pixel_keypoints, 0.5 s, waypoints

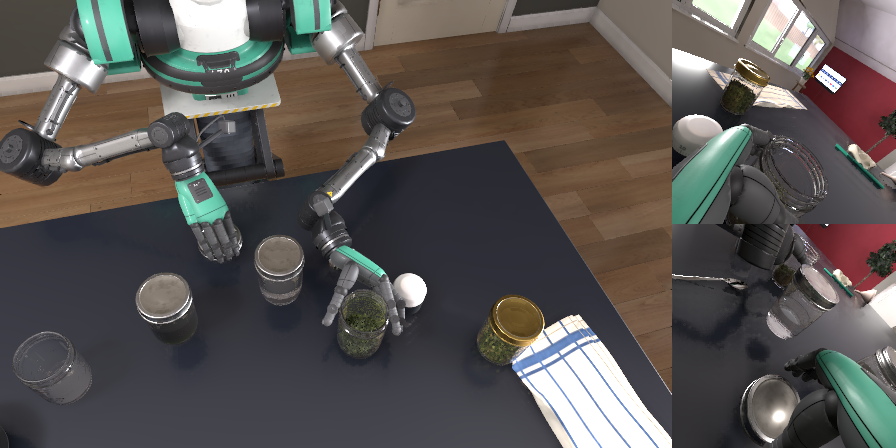R -233 14 1034, -6 59 80, 57 68 -46, 96, tips 15 -12 123, 21 106 124, 4 106 125, -13 107 122, -28 104 102. L 45 166 878, -10 94 -32, -99 -11 1, 96, tips 15 12 123, 21 -106 124, 4 -106 125, -13 -107 122, -28 -104 102. Camera 887, 6 -59 -80

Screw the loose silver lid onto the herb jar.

R375460513370487512398547512 L529561518
